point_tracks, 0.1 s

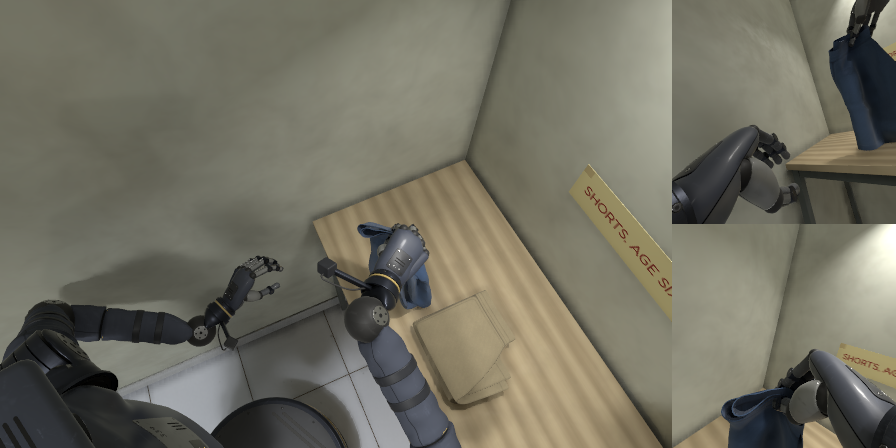R 118 19 886, 8 -24 97, 62 -75 -24, 0, tips 15 36 125, 21 51 126, 3 49 126, -12 47 122, -28 49 109. L -153 136 1149, 75 -14 64, -13 92 37, 36, tips 15 -21 124, 21 -72 126, 4 -72 125, -13 -73 122, -28 -75 109. Base. Camera 1916, -9 -46 -89
0: (398.1, 250.9, 0.770)
1: (391.4, 236.1, 0.888)
2: (398.0, 228.6, 0.883)
3: (0.015, 0.036, 0.125)
4: (0.021, 0.051, 0.126)
5: (0.003, 0.049, 0.126)
6: (-0.012, 0.047, 0.122)
7: (-0.028, 0.049, 0.109)
10: (232.9, 287.3, 1.072)
11: (274.1, 285.7, 1.159)
12: (276.0, 266.5, 1.139)
13: (0.015, -0.021, 0.124)
14: (0.021, -0.072, 0.126)
15: (0.004, -0.072, 0.125)
16: (-0.013, -0.073, 0.122)
17: (-0.028, -0.075, 0.109)
base: (0.000, 0.000, 0.000)

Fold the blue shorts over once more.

0: (385.9, 258.0, 0.778)
1: (381.8, 242.3, 0.896)
2: (388.4, 235.0, 0.891)
3: (0.020, 0.074, 0.106)
4: (0.019, 0.029, 0.115)
5: (0.005, 0.038, 0.120)
10: (232.8, 287.4, 1.071)
11: (274.0, 285.7, 1.159)
12: (275.9, 266.6, 1.138)
14: (0.021, -0.073, 0.125)
15: (0.004, -0.073, 0.126)
